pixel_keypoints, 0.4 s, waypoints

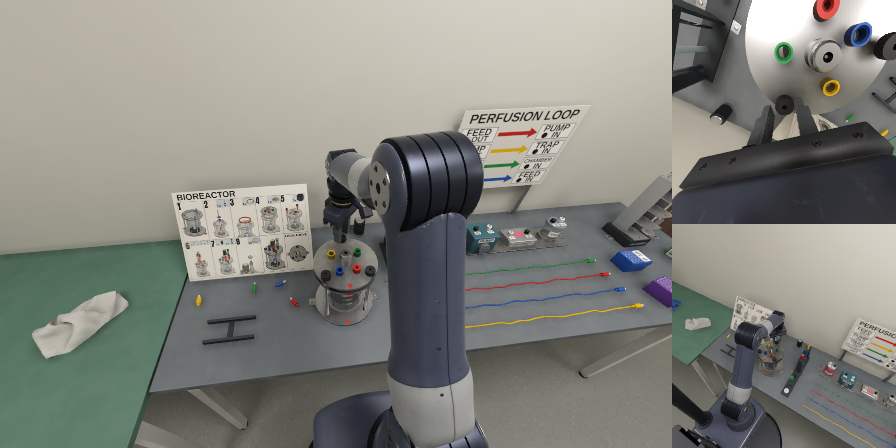R 16 29 755, 0 72 69, -54 58 -61, 32. Base. Head -7 44. Camera 763, 0 -72 -69

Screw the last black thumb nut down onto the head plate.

R505464501501505503508523498 B500500500
